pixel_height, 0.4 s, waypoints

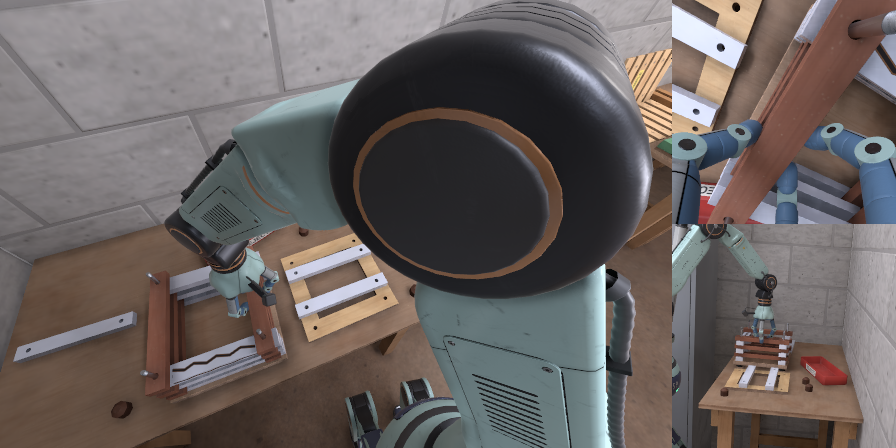R -178 547 230, 0 100 0, -94 0 -35, 35, tips 0 -28 147, 18 15 145, -19 15 145. Base. Head -13 53. Camera 681, 0 80 61, 100 0 0

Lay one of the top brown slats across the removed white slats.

R250292141501500499484t500512496i493492497m507493497 B500500500
